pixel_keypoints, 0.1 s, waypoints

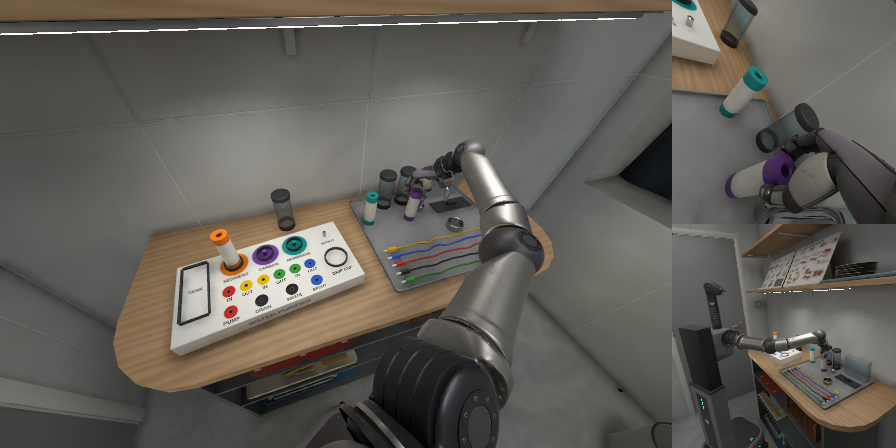R 262 -98 737, 0 71 71, -69 -52 51, 31, tips 13 16 104, 20 60 105, 5 60 105, -8 34 53. Base. Head -43 45. Camera 1411, 0 -71 -70

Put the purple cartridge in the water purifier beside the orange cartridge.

R583394440578452451568444443t501515497i499492499m500491498r500500498 B500500500 E505497
